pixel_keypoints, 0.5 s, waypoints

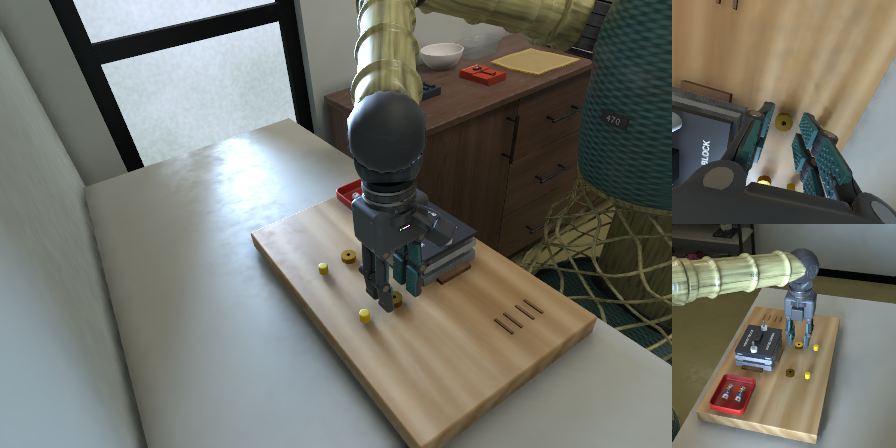R 80 85 602, 11 80 59, -85 39 -37, 35. Camera 504, -11 -80 -60

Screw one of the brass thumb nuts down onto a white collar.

R553497514571586512540611513
